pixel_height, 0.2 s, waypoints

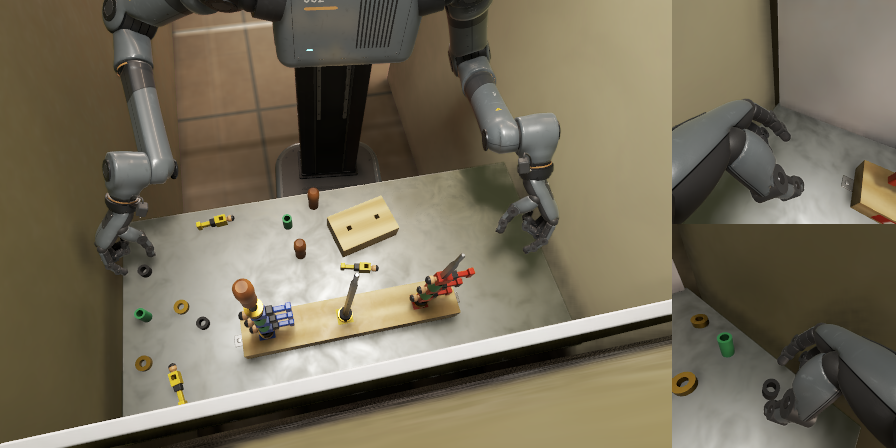R -415 894 303, 28 91 -30, -85 9 -52, 32, tips 17 13 123, 27 80 125, 6 44 74, -13 40 67. L 421 798 334, -39 82 -42, -83 -11 54, 32, tips 17 -13 123, 27 -80 125, 6 -44 75, -13 -40 66. Camera 949, 4 91 41, 100 -4 0

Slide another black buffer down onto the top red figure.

R133259052500502501499t500499500i500500500m500500500r500500500 L515236151500500500499t500500500i500500500m500500500r500500499
